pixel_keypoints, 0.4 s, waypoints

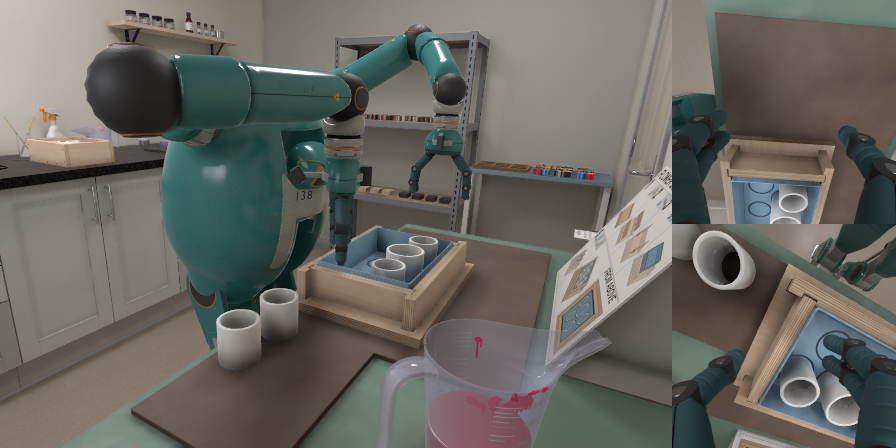R 8 34 698, -2 96 29, 0 -29 96, 78, tips 0 -48 145, 12 46 147, -12 46 147. L 253 -83 1025, -4 96 28, 88 16 -45, 110, tips 0 64 146, 12 -63 147, -12 -63 147. Base. Camera 1214, 3 -96 -28

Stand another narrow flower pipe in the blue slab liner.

R443444398434580393451542413t500500500i500500500m500500500 L607374500629453498575443502t500500500i500500500m500500500
